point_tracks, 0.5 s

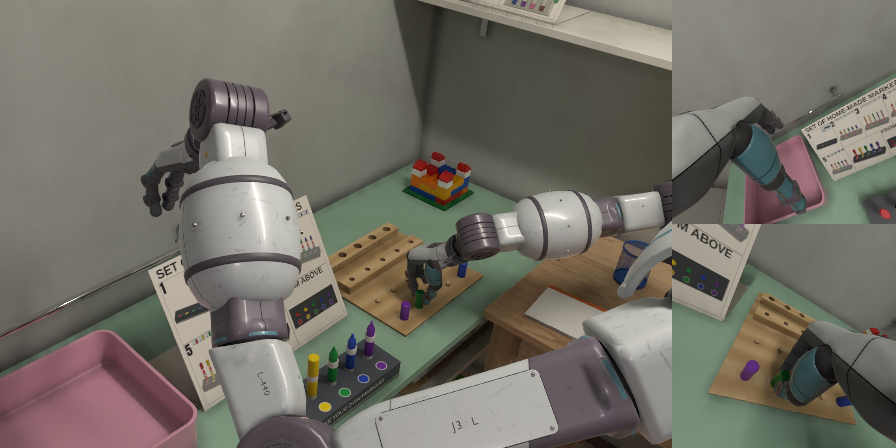R 203 165 1628, -5 84 54, -57 -47 67, 5, tips 21 40 153, 23 77 155, 9 54 88. L -224 -7 1074, -5 84 54, 77 38 -52, 119, tips 22 14 152, 30 -130 154, 6 -130 154. Base. Camera 1050, 6 -84 -54
0: (426.7, 251.1, 1.563)
1: (423.8, 295.4, 1.619)
2: (417.0, 289.8, 1.636)
3: (0.021, 0.040, 0.153)
4: (0.023, 0.077, 0.155)
5: (0.009, 0.054, 0.088)
10: (186.9, 149.5, 1.009)
11: (221.8, 235.8, 1.038)
12: (163.3, 202.3, 1.110)
13: (0.022, 0.014, 0.152)
14: (0.030, -0.130, 0.154)
15: (0.006, -0.130, 0.154)
base: (0.000, 0.000, 0.000)

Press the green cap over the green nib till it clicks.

0: (427.8, 244.1, 1.552)
1: (424.2, 288.3, 1.610)
2: (418.6, 283.8, 1.624)
3: (0.022, 0.049, 0.151)
4: (0.024, 0.069, 0.153)
5: (0.009, 0.054, 0.081)
